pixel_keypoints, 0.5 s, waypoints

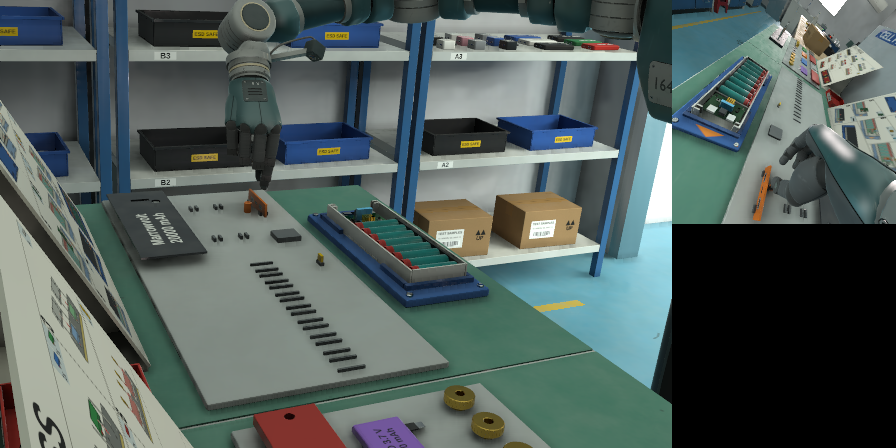R -106 -69 1174, -6 93 35, 23 35 -91, 9, tips 15 29 124, 15 64 126, 6 44 74, -10 40 66, -22 39 60. Base. Camera 419, 7 -93 -35

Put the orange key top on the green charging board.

R414321509409436508416446510t500500500i500500500m500500500r500500500l500500500 B500500500
